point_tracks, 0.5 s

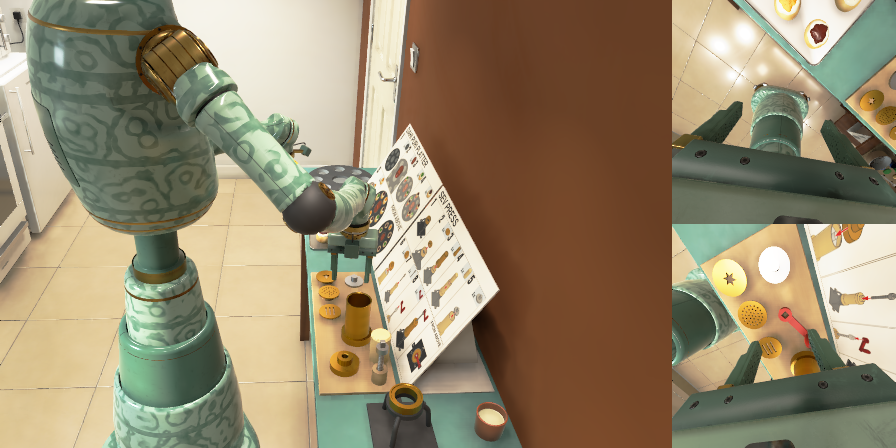R 35 121 1344, -4 86 50, 99 8 -6, 65. L -148 -55 1539, -4 86 51, 51 45 -73, 110. Base. Camera 881, 4 -86 -51
0: (352.6, 231.0, 1.284)
1: (331.7, 272.9, 1.347)
2: (367.7, 276.0, 1.342)
10: (280.0, 161.9, 1.478)
11: (291.2, 213.2, 1.492)
12: (269.8, 192.6, 1.586)
base: (0.000, 0.000, 0.000)

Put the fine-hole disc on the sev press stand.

0: (330.4, 235.6, 1.331)
1: (312.3, 280.9, 1.376)
2: (344.6, 274.1, 1.406)
10: (280.0, 162.0, 1.478)
11: (291.3, 213.2, 1.492)
12: (269.9, 192.7, 1.587)
